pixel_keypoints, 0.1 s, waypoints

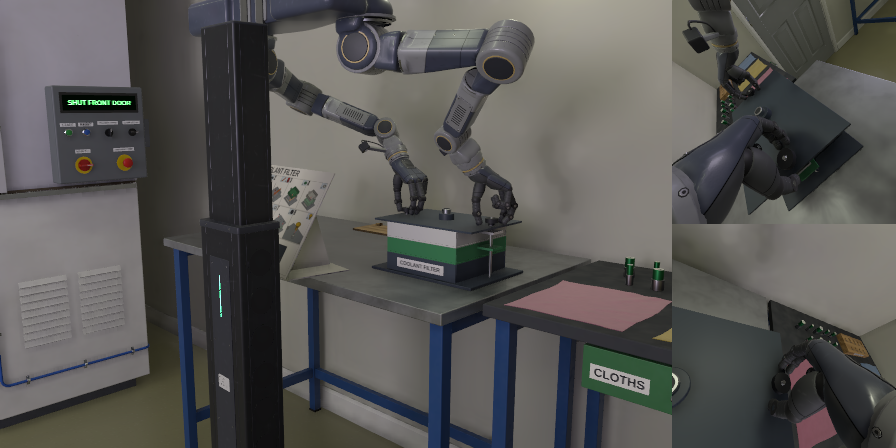R 382 -12 1517, 1 99 17, 97 -5 22, 47, tips 14 15 125, 23 77 125, 6 78 125, -10 40 66, -22 39 59. L 197 -43 1712, 1 98 18, -54 -14 83, 46, tips 15 -16 124, 24 -77 125, 6 -77 125, -10 -40 65, -21 -39 59. Base. Camera 1270, -1 -99 -17

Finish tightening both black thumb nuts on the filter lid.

R655418500640492499668490501t500500500i500500500m500500499r500500500l501501500 L570411500563473498576477502t500498500i500502500m500502500r500500500l500500500
